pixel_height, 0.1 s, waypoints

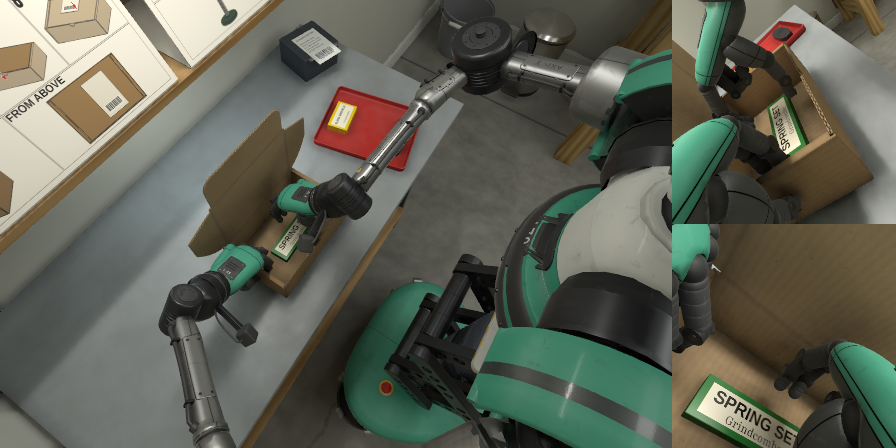R -52 757 364, -1 100 0, -85 -1 53, 59, tips 15 8 124, 24 81 126, 6 83 125, -10 42 64, -21 39 59. L -122 767 251, 9 98 17, -51 19 -84, 5, tips 15 -40 124, 24 -59 125, 5 -60 124, -10 -43 56, -22 -42 50. Base. Camera 814, 4 90 43, 100 -5 0

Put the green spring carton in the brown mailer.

R298207106500500500493t500504500i500498500m500498500r500499502l500500501 L258274047500500500496t502485494i499508497m500507497r500500500l501501501 B500500500
